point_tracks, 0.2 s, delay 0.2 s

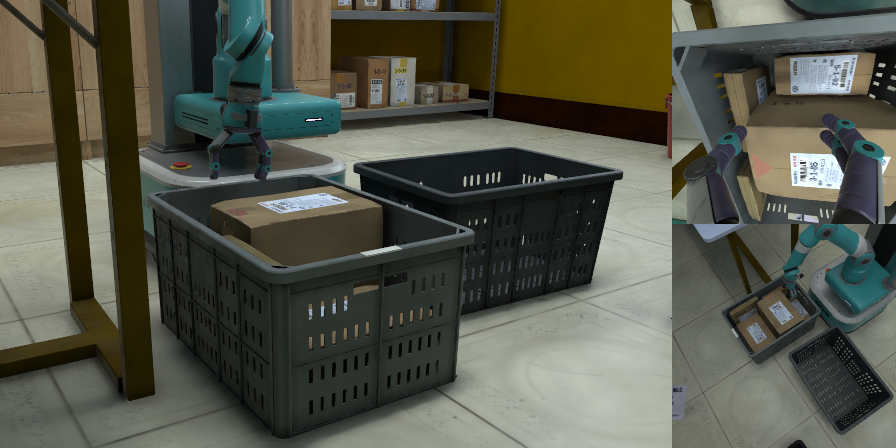R -175 -92 1276, -11 97 21, 83 -3 56, 75, tips 0 -46 122, 10 44 123, -10 44 123. Camera 557, 1 -96 -28
0: (242.6, 104.5, 1.251)
1: (212.7, 171.5, 1.250)
2: (260.9, 172.1, 1.303)
3: (0.000, -0.046, 0.122)
4: (0.010, 0.044, 0.123)
5: (-0.010, 0.044, 0.123)

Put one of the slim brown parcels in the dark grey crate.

0: (208.0, 106.2, 1.223)
1: (175.4, 173.9, 1.220)
2: (226.4, 175.9, 1.273)
4: (0.010, 0.045, 0.123)
5: (-0.010, 0.045, 0.123)
